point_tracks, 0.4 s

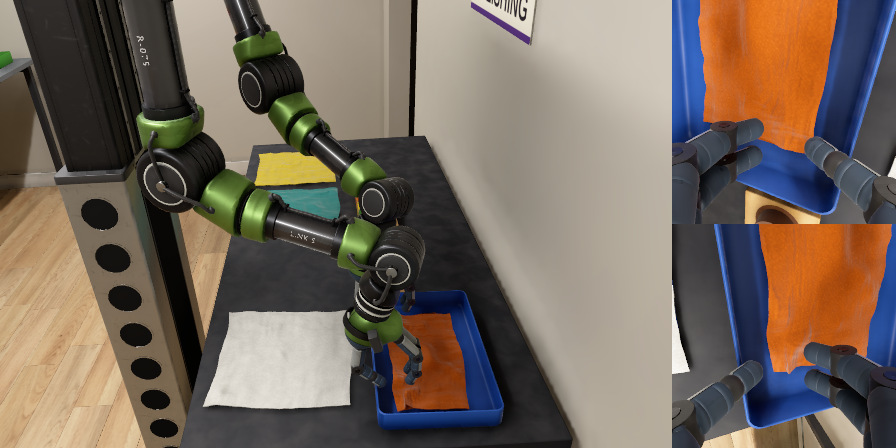R 96 250 906, 33 80 49, 94 -31 -14, 31, tips 0 -25 146, 12 23 147, -12 23 147. L 110 159 1068, 39 79 47, -92 35 17, 31, tips 0 24 145, 12 -24 146, -12 -23 146. Base. Camera 737, -5 -86 -50
0: (371.3, 322.2, 0.847)
1: (378.6, 378.4, 0.910)
2: (408.0, 370.0, 0.903)
3: (0.000, -0.025, 0.146)
4: (0.012, 0.023, 0.147)
5: (-0.012, 0.023, 0.147)
10: (369.1, 258.1, 1.011)
11: (379.3, 309.2, 1.072)
12: (403.7, 300.6, 1.063)
13: (0.000, 0.024, 0.145)
14: (0.012, -0.024, 0.146)
15: (-0.012, -0.023, 0.146)
base: (0.000, 0.000, 0.000)

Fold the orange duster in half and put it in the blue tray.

0: (334.5, 304.3, 0.839)
1: (336.6, 364.1, 0.902)
2: (375.1, 354.8, 0.894)
3: (0.000, -0.035, 0.146)
4: (0.012, 0.033, 0.147)
5: (-0.012, 0.033, 0.147)
10: (333.3, 241.2, 1.001)
11: (337.0, 295.7, 1.064)
12: (369.3, 286.6, 1.054)
13: (0.000, 0.034, 0.145)
14: (0.012, -0.033, 0.146)
15: (-0.012, -0.033, 0.146)
